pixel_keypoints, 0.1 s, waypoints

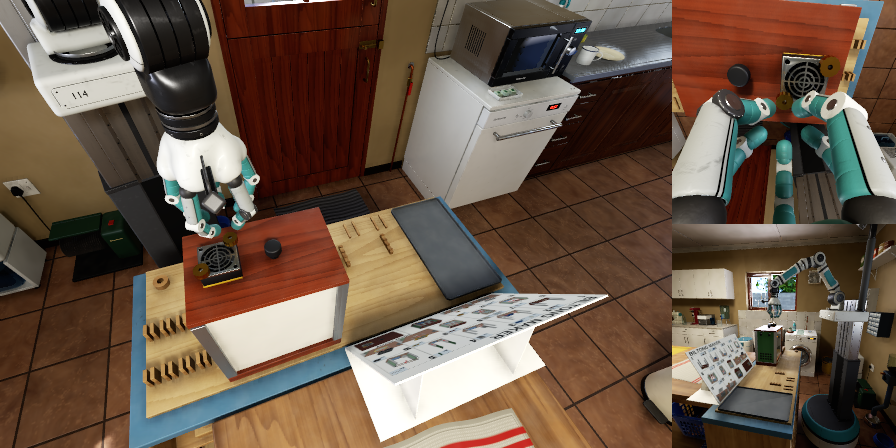R -169 -16 479, -4 64 77, -86 -42 30, 38, tips 0 -27 146, 25 -8 147, 16 22 147, -16 22 146, -25 -8 146. Base. Camera 757, 4 -65 -76

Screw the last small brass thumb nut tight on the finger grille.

R364366518409476521364458509t500490500i509497500m506508500r494508500l491497500 B500499500
